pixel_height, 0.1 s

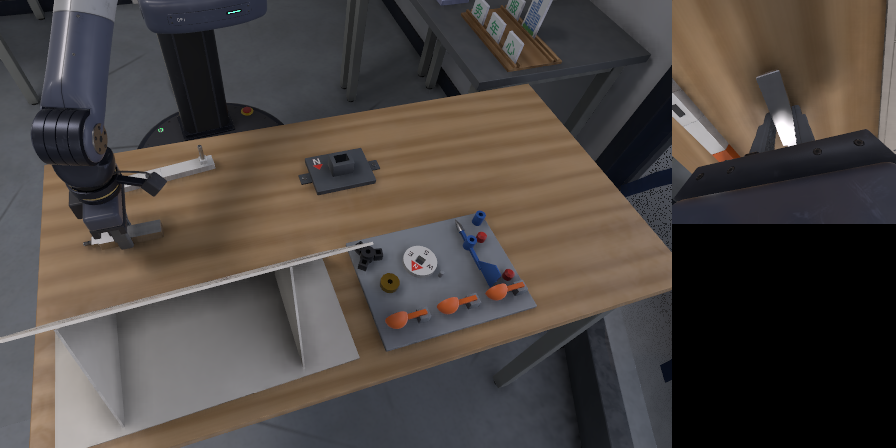R -315 651 415, -1 100 -1, 30 0 -95, 25. Base. Camera 665, 6 82 57, 100 -7 0

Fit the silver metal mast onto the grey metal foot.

R123231022500499500475
